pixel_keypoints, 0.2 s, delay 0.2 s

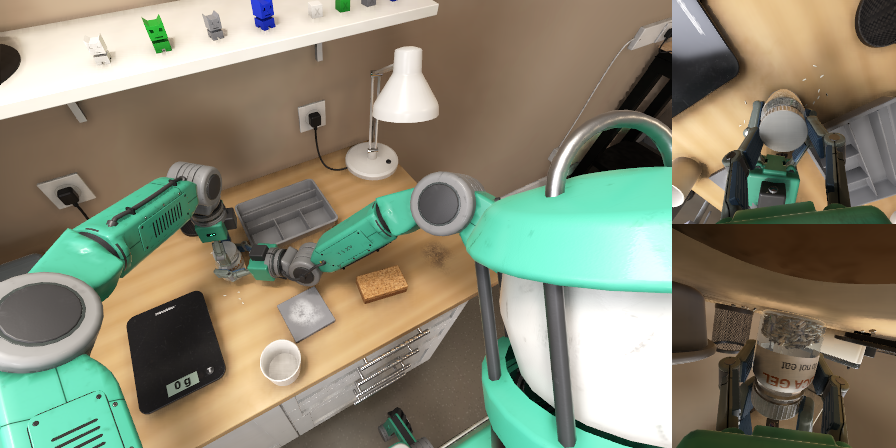R -264 87 832, -95 -1 32, -21 76 -61, 61. L -255 61 797, 0 62 79, -18 -77 61, 52. Base. Camera 1655, 0 -62 -79

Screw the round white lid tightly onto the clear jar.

R434555501395537493385568508 L374491502395528491382551513 B500500500
